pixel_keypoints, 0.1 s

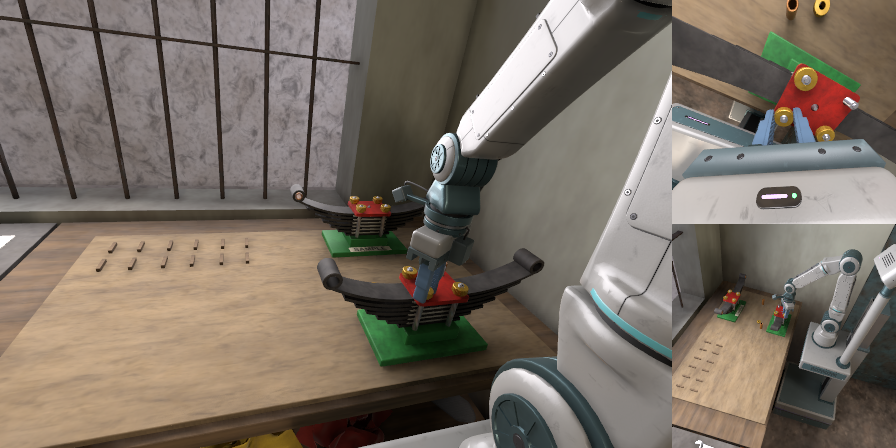R 152 112 542, -11 89 44, 68 -25 69, 26. Base. Camera 462, 11 -89 -44

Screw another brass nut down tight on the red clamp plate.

R606503502579598520597594484 B500500500
